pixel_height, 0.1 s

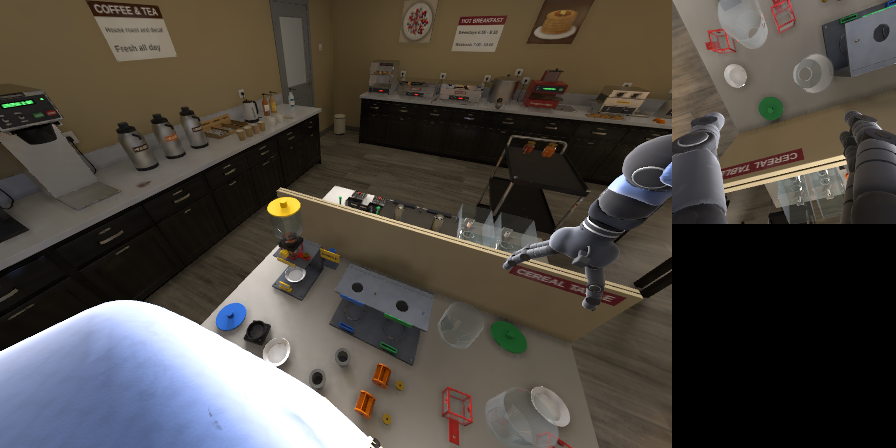R 572 517 363, 0 100 0, -67 0 74, 152, tips 0 -92 177, 15 90 178, -15 90 178. Base. Head 48 41. Camera 955, 0 65 76, 100 1 0

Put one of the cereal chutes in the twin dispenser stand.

R546279438t500500500 B472552541
